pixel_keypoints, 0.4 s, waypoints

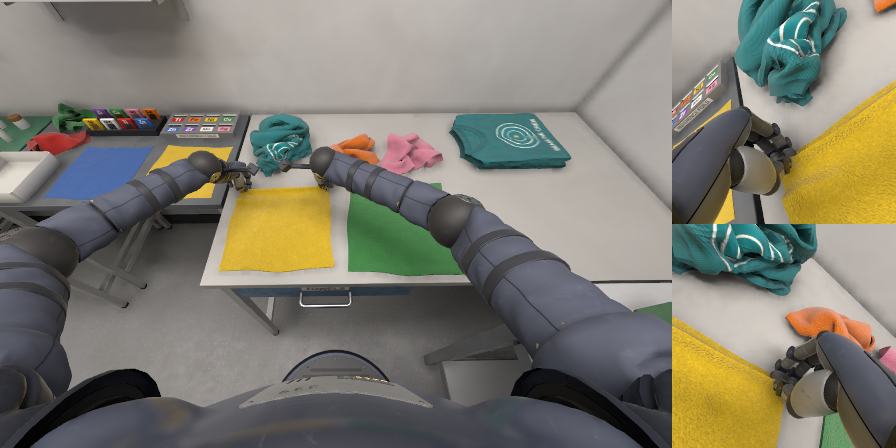R -41 -120 795, 0 56 83, 0 -83 56, 0, tips 18 49 120, 26 59 126, 4 55 124, -12 53 122, -28 55 109. L -289 -110 787, 0 56 83, 1 83 -56, 0, tips 14 -49 120, 23 -57 125, 3 -58 125, -12 -53 122, -28 -55 109. Base. Head 0 56. Camera 1428, 0 -56 -83

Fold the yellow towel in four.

R485397474486444479486437479t503528482i494475489m501490496r500499500l500499500 L393401474407449479408441479t506472483i497524489m502513494r500501500l500501500 B500500500
